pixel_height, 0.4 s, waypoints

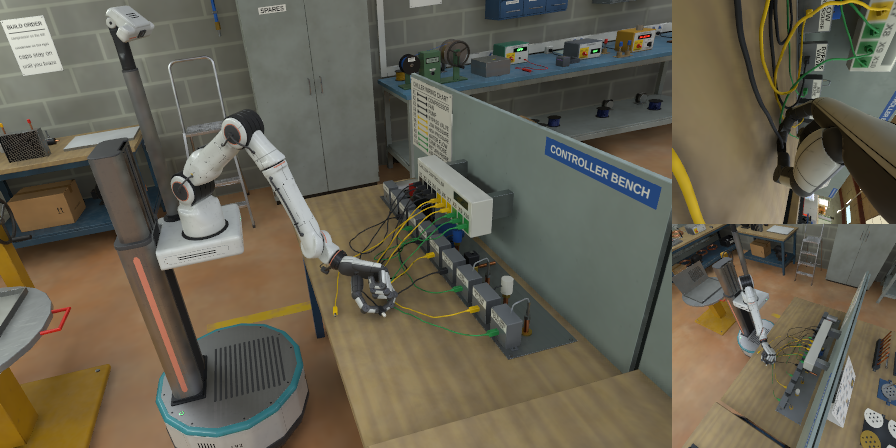R 39 896 1089, 21 62 -76, 97 -4 25, 0, tips 23 51 154, 36 81 156, 9 63 90, -14 60 80, -31 59 73. Base. Camera 912, -5 47 88, 99 11 0

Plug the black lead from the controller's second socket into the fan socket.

R378299049499499503501t504519490i493483490m500501498r500502499l500500499 B500500501
